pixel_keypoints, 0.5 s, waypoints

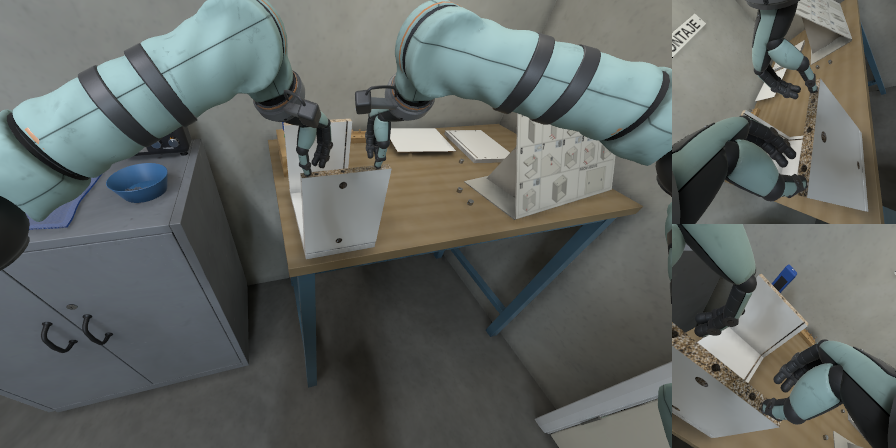R 71 -119 465, -5 74 68, -17 -67 72, 20, tips 13 23 105, 17 56 105, 4 55 105. L -38 -99 436, -5 74 67, -50 57 -65, 20, tips 14 -22 105, 20 -55 105, 5 -55 105. Base. Head -14 32. Camera 442, 4 -74 -68

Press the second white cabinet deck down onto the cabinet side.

R549304520541420513534401520t501494500i501500500 L475318535469436527484419532t500501500i500500500m500500500 B500500500
